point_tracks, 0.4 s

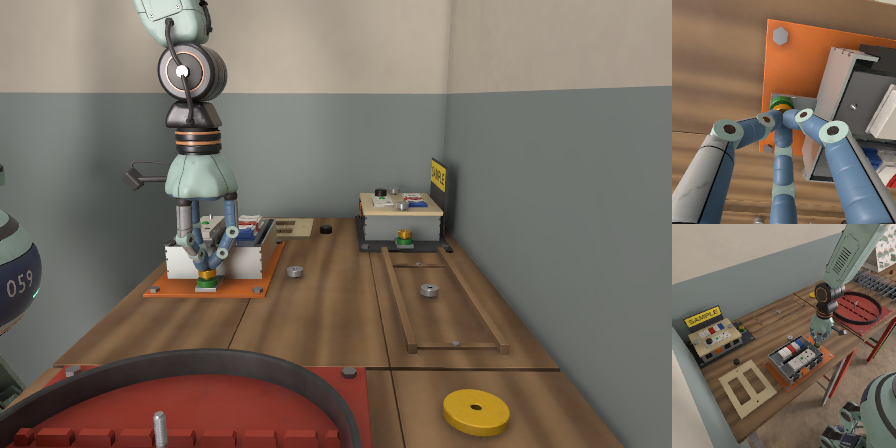R -184 48 719, 0 97 25, 38 -23 89, 0, tips 0 -9 147, 7 3 148, -7 3 148. Base. Camera 271, 0 -97 -24
0: (199.8, 172.8, 0.689)
1: (201.0, 259.1, 0.710)
2: (209.7, 254.9, 0.728)
3: (0.000, -0.009, 0.147)
4: (0.007, 0.003, 0.148)
5: (-0.007, 0.003, 0.148)
base: (0.000, 0.000, 0.000)

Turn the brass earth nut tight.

0: (200.0, 179.1, 0.690)
1: (197.4, 263.5, 0.717)
2: (213.2, 262.5, 0.722)
3: (0.000, -0.007, 0.146)
4: (0.007, 0.006, 0.144)
5: (-0.009, 0.006, 0.144)
